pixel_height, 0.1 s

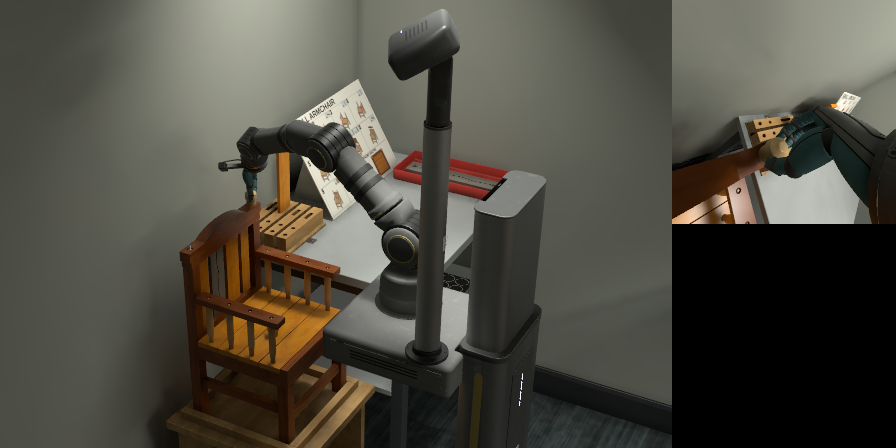R -216 1257 2501, 0 100 0, -7 0 100, 24, tips 13 20 104, 18 57 105, 4 56 105. Base. Camera 1782, 0 47 88, 100 0 0

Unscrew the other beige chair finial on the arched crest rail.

R250193524500438500485t500512497i500492498m500497499 B500500500
